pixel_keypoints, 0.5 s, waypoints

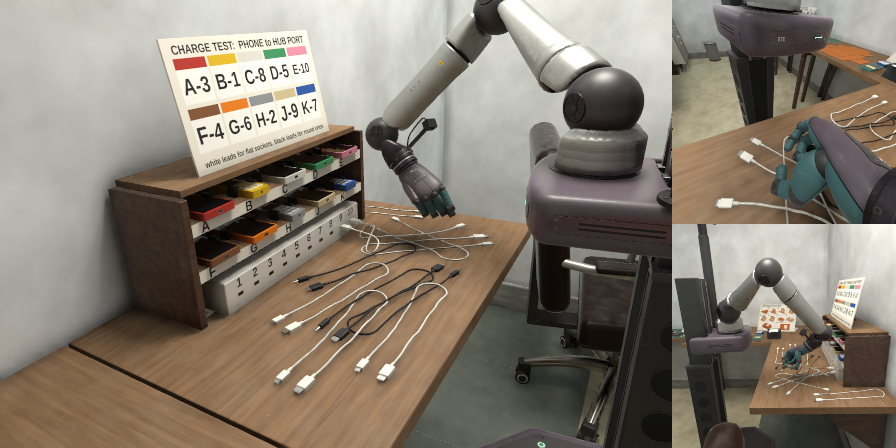R 253 -24 1134, 53 74 42, 22 36 -91, 11, tips 17 28 107, 17 66 108, 7 44 74, -10 40 66, -22 39 60. Base. Camera 479, -5 -93 -37

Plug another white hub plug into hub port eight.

R605442536629502518630511513t500500500i500500500m500500500r500500500l500500500 B500500500
